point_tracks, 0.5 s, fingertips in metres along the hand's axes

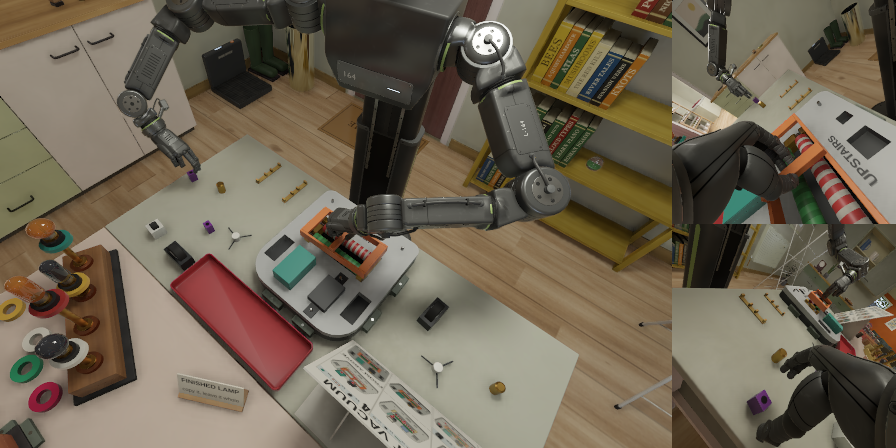R -445 -179 1010, -4 57 82, 87 42 -25, 66, tips 13 0 104, 20 78 106, 6 78 105, -8 34 55, -18 33 50. L 18 25 831, -4 58 82, 78 53 -33, 9, tips 13 -28 104, 19 -50 105, 5 -50 105, -9 -35 47, -18 -35 43. Base. Camera 813, 4 -57 -82
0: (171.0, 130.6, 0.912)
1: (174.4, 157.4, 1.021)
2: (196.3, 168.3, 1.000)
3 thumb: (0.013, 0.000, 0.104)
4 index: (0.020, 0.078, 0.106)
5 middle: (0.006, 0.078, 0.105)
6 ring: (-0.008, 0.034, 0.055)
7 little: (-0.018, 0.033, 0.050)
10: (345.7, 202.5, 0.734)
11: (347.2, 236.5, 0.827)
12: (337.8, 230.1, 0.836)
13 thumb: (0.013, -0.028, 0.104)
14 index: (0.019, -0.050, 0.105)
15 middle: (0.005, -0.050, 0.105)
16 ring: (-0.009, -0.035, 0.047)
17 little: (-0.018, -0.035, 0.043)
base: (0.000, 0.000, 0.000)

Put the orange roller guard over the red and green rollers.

0: (171.0, 130.6, 0.912)
1: (174.5, 157.4, 1.021)
2: (196.4, 168.3, 1.000)
5 middle: (0.006, 0.078, 0.106)
7 little: (-0.018, 0.033, 0.049)
10: (345.2, 204.7, 0.743)
11: (344.9, 237.0, 0.838)
12: (338.6, 232.5, 0.844)
13 thumb: (0.014, -0.043, 0.099)
14 index: (0.018, -0.041, 0.102)
15 middle: (0.005, -0.042, 0.101)
17 little: (-0.018, -0.035, 0.042)
